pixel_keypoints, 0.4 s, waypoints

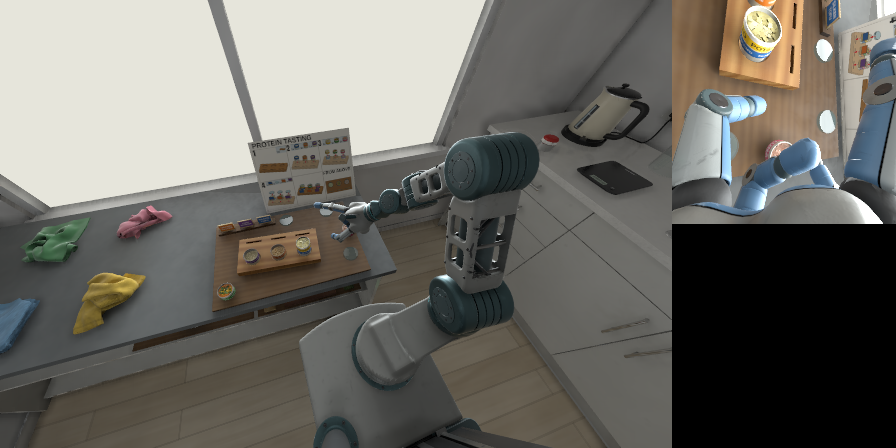R 12 10 822, -59 27 76, 38 -73 56, 63, tips 0 -41 157, 116 0 144, 0 41 158, 23 0 98. Base. Camera 767, 0 -61 -79

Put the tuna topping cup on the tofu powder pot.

R540483561513510552521484556t500499500i500500500m500500500r500500500 B500500500
